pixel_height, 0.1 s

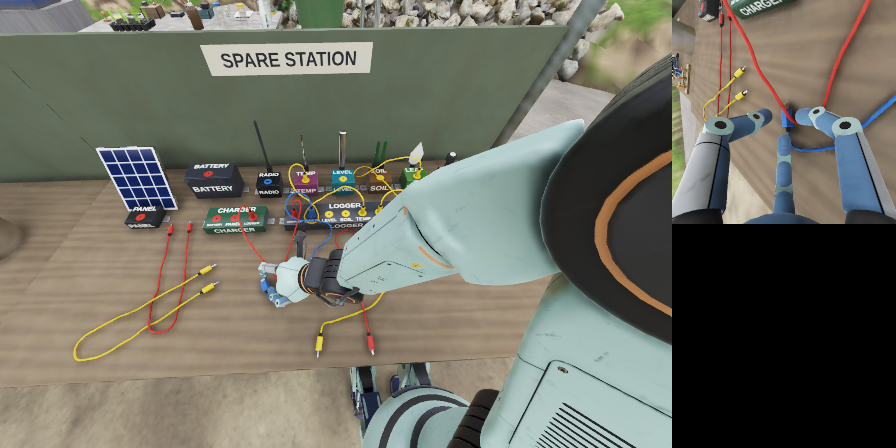R -156 531 211, -69 68 25, 64 73 -23, 32, tips 0 -24 147, 21 12 146, -21 12 147. Base. Head -3 54. Camera 581, 0 81 58, 100 0 0

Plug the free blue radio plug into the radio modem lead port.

R271280051513478496501t500500500i501501501m500500500 E500499
